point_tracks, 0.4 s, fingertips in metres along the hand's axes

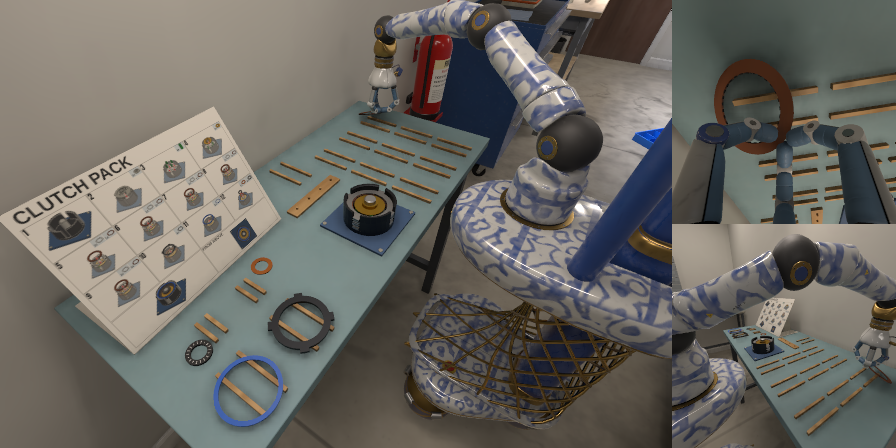R 150 -384 1197, 0 78 62, 29 60 -75, 9, tips 0 -16 133, 9 6 130, -9 6 130. Base. Camera 604, 0 -72 -69
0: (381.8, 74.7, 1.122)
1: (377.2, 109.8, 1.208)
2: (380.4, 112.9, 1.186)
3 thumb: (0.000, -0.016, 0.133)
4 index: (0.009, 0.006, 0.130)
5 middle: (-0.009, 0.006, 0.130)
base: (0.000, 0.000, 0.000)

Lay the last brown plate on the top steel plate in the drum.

0: (382.0, 70.5, 1.105)
1: (378.1, 106.3, 1.191)
2: (379.8, 108.6, 1.176)
3 thumb: (0.000, -0.007, 0.128)
4 index: (0.002, 0.002, 0.127)
5 middle: (-0.003, 0.002, 0.127)
